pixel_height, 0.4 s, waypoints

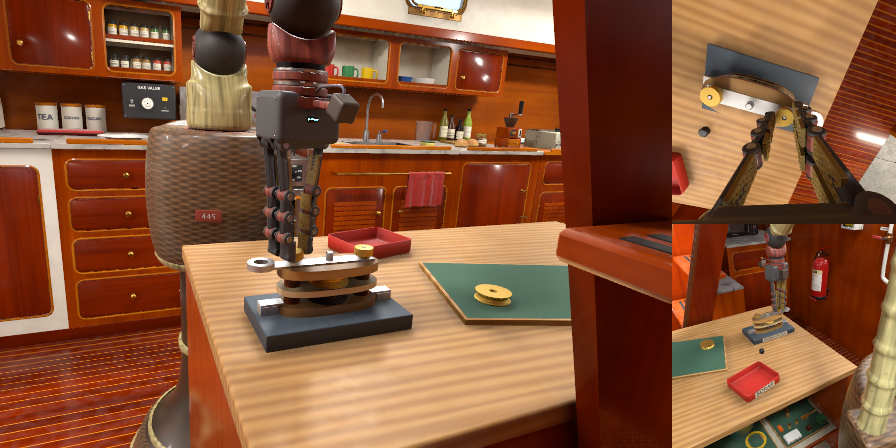R -44 167 556, -1 100 0, -74 0 -67, 24. Base. Camera 285, 1 25 97, 100 -6 0

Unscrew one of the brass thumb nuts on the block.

R293239117500388500490 B500500500
